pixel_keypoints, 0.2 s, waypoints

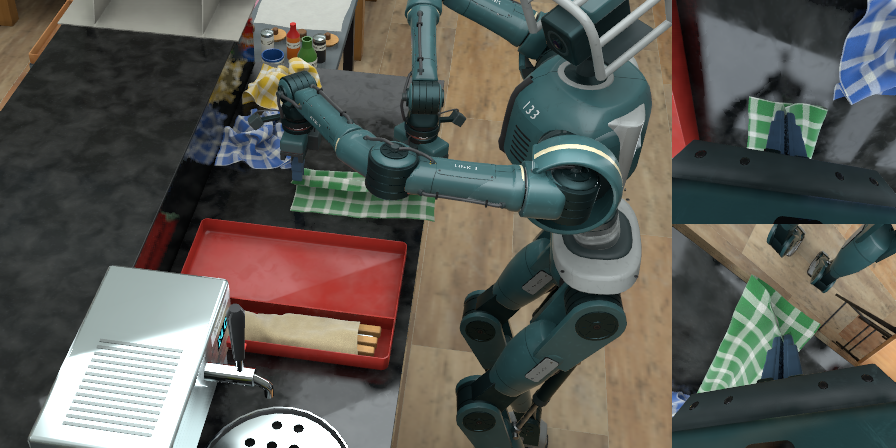R 166 -86 2037, -2 74 67, 67 51 -55, 3. L -78 -105 2061, -2 74 67, 20 -65 73, 3. Base. Camera 1359, 1 -74 -67

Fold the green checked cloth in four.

R584375501575439502584449500 L460360501463423502459436500 B500500500
